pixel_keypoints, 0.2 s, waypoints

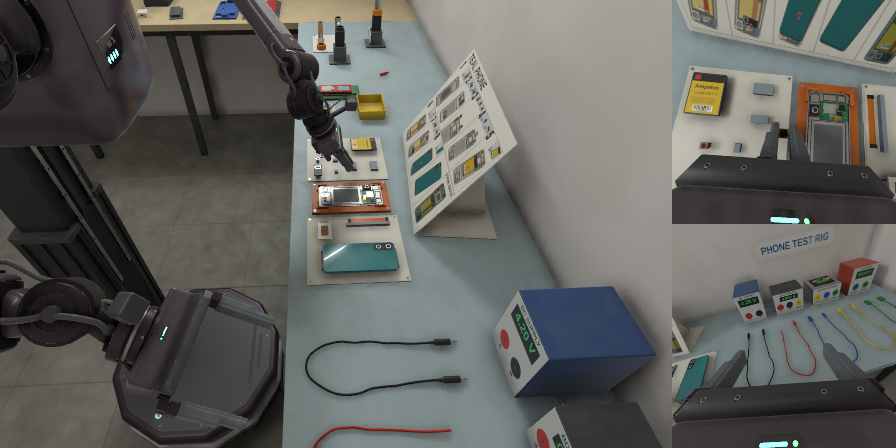R -103 172 468, 88 39 26, -15 77 -62, 110. L 33 -156 1021, 50 57 65, 6 73 -68, 13. Base. Camera 681, 0 -69 -73

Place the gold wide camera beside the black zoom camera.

R315666500 L504369480528424484527415479
